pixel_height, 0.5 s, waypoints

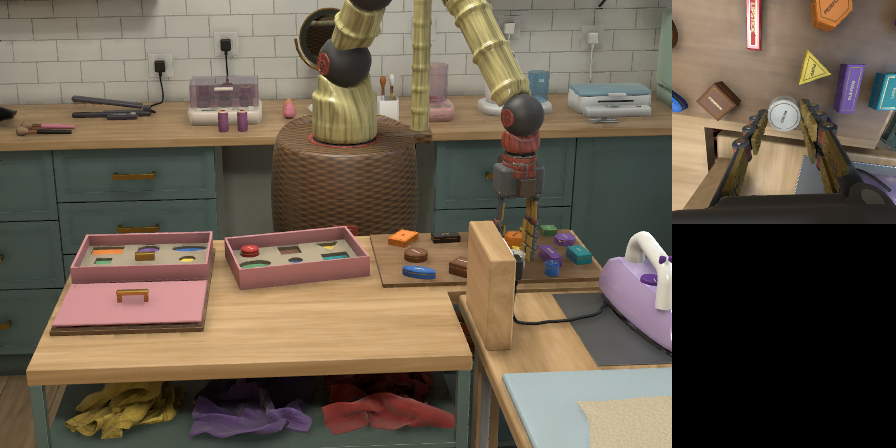R 353 771 1979, -1 100 1, 97 1 25, 46. Camera 829, 0 34 94, 100 1 0

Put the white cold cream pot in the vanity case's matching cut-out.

R466230097500500500494
